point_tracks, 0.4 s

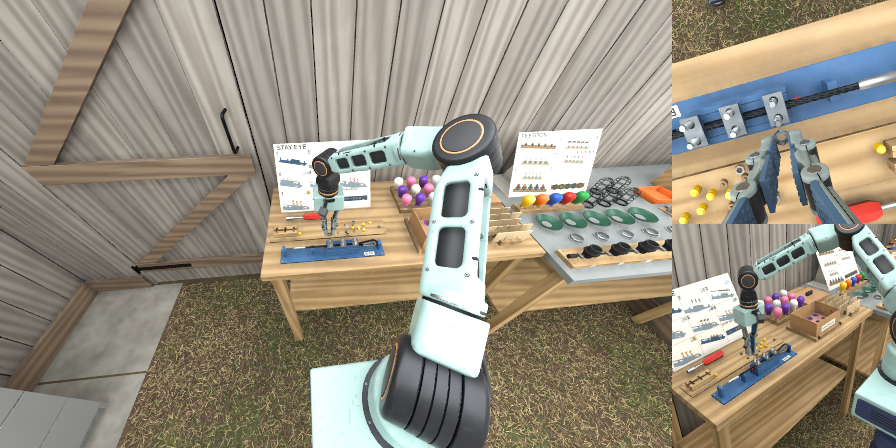R -25 20 832, -1 68 73, -100 7 -7, 12. Base. Camera 725, 0 -69 -73
0: (327.7, 204.6, 0.744)
1: (332.5, 228.2, 0.833)
2: (323.9, 228.8, 0.831)
base: (0.000, 0.000, 0.000)

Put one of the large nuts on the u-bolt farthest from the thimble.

0: (328.1, 208.4, 0.744)
1: (331.4, 231.7, 0.833)
2: (325.9, 232.1, 0.831)
